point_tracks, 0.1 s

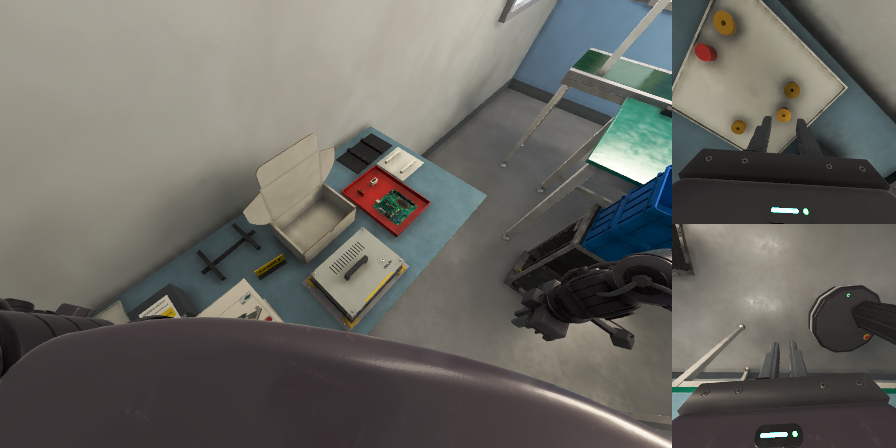R 439 226 577, -1 53 85, -63 65 -41, 12. L -614 292 623, 0 53 85, 19 -83 52, 35. Base. Head 10 58. Camera 741, 0 -53 -85
0: (559.0, 305.5, 0.475)
1: (521.3, 312.2, 0.584)
2: (517.0, 323.3, 0.570)
10: (49.9, 329.3, 0.521)
11: (103.7, 325.4, 0.637)
12: (88.6, 348.6, 0.609)
base: (0.000, 0.000, 0.000)
head: (0.173, 1.011)

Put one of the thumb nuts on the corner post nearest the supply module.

0: (559.1, 305.5, 0.475)
1: (521.3, 312.2, 0.584)
2: (517.0, 323.4, 0.570)
10: (58.4, 330.9, 0.537)
11: (109.4, 326.8, 0.653)
12: (95.0, 349.4, 0.625)
head: (0.172, 1.011)
